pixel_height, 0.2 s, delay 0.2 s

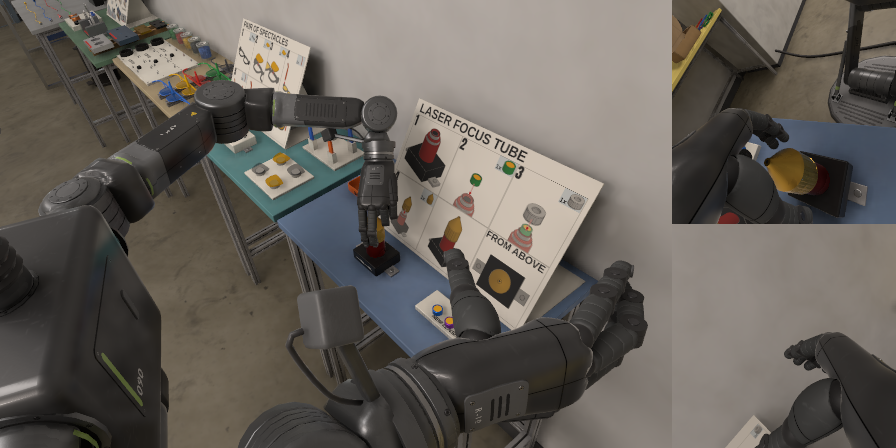R 111 285 243, 36 18 92, 93 -6 -35, 96, tips 15 -12 123, 21 106 124, 4 106 125, -13 107 122, -28 104 102. L -15 655 718, 1 100 0, 20 -1 98, 75, tips 15 -2 125, 24 -92 126, 6 -92 126, -10 -40 66, -22 -39 59. Base. Camera 756, -10 66 74, 99 14 0

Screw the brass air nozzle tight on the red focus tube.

R531270472t500500500 L368203159494460499501t500500500i500500500m500500500r500500500l500500500 B500500500
